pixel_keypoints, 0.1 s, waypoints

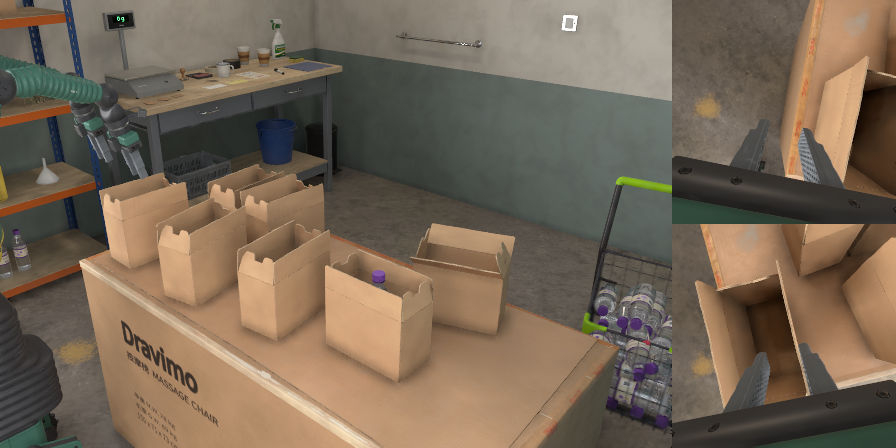R -614 -161 1950, 19 80 57, 71 29 -65, 38. L -774 -227 2097, 19 80 57, 70 29 -65, 38. Base. Camera 978, -1 -91 -42

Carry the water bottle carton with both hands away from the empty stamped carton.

R289371500299418500308425500 L255350500274400500266395500 B501479501
